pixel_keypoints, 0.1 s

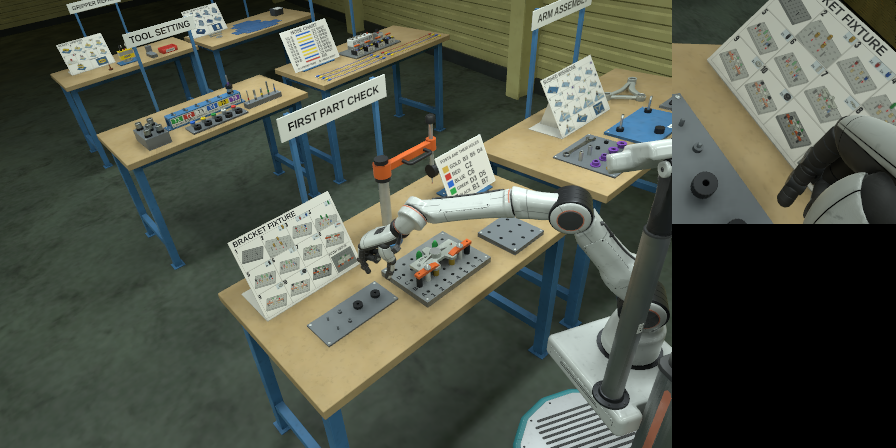R 138 159 1651, 12 80 59, -86 -21 46, 32, tips 21 29 177, 22 101 178, 9 62 105, -14 57 94, -30 55 85. Base. Camera 1211, -14 -81 -57

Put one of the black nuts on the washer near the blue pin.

R534544511542586512531581509t500504500i500497500m499500500r500499500l501500499 B500500500
